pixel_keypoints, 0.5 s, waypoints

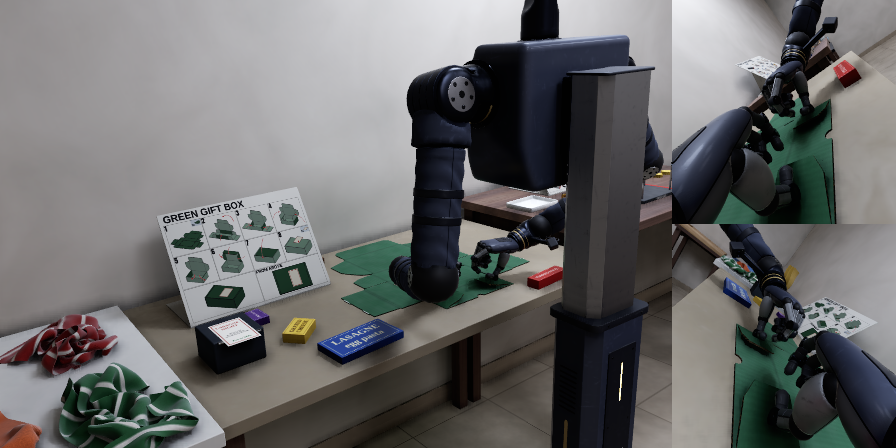R 393 145 1652, -47 88 8, -83 -40 -39, 10, tips 17 29 105, 18 65 106, 6 44 69, -10 41 61, -21 40 55. L 309 167 1601, 42 66 62, -52 73 -43, 10, tips 17 -29 105, 18 -65 106, 6 -44 69, -10 -41 61, -21 -40 55. Base. Camera 658, -7 -96 -28

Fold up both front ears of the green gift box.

R661501494650566499637559496t498488502i498507501m500500506r500500503l500500503 L602528497610586490618569496t499512502i499493501m500500506r500500503l500500503 B500500500
